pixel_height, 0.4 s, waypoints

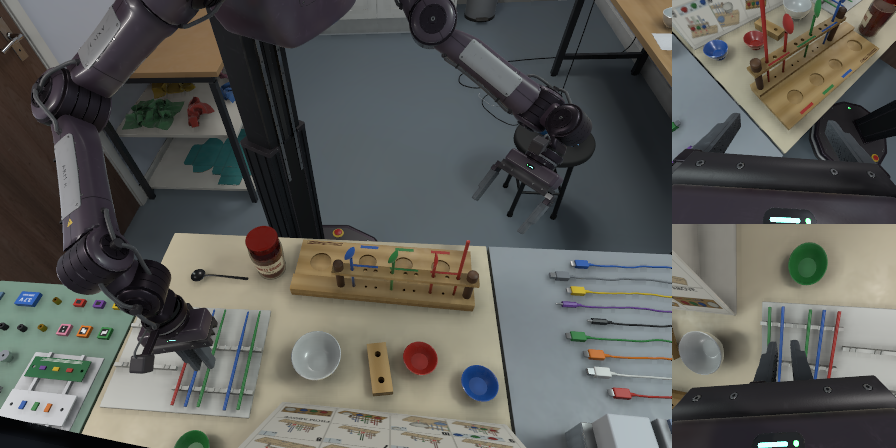R -302 700 272, 13 98 -17, -99 12 -6, 16. L 291 674 567, -57 71 -41, -58 0 81, 110. Base. Camera 831, -7 77 63, 100 9 0

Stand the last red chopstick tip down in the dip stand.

R161391075527515513500 L499210157 B500500500
